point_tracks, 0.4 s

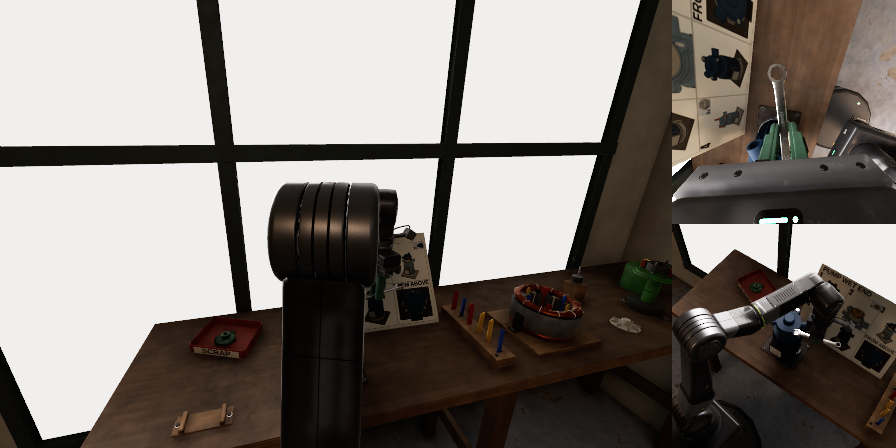R 102 172 692, 0 95 31, 47 27 -84, 13. Base. Camera 1350, 0 -95 -30
0: (378.0, 247.3, 0.655)
1: (371.8, 288.3, 0.706)
2: (379.5, 294.6, 0.679)
base: (0.000, 0.000, 0.000)

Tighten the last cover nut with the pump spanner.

0: (383.3, 251.0, 0.633)
1: (379.3, 294.4, 0.679)
2: (382.1, 298.9, 0.660)
